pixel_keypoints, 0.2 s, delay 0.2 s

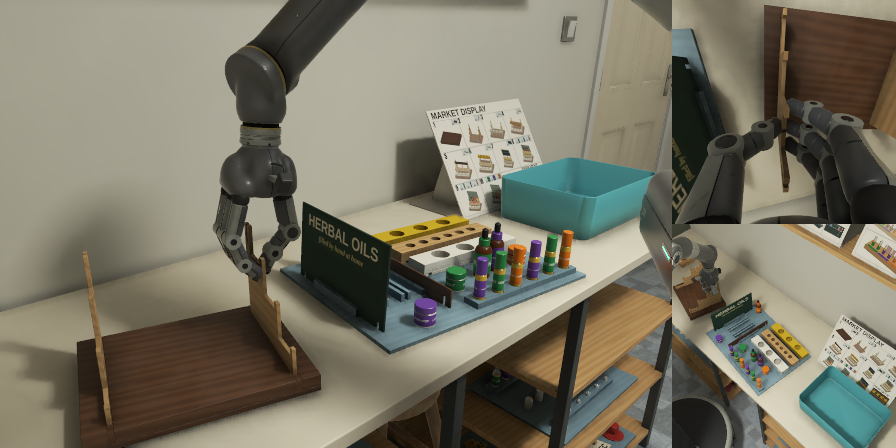R -122 55 841, -6 97 25, -90 5 -44, 0, tips 0 -13 175, 30 10 177, 0 10 177, -30 9 177. Base. Camera 475, 0 -94 -34

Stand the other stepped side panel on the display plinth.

R425448494428560498415562498t500524488i500486493m500486494r500486494 B500500500
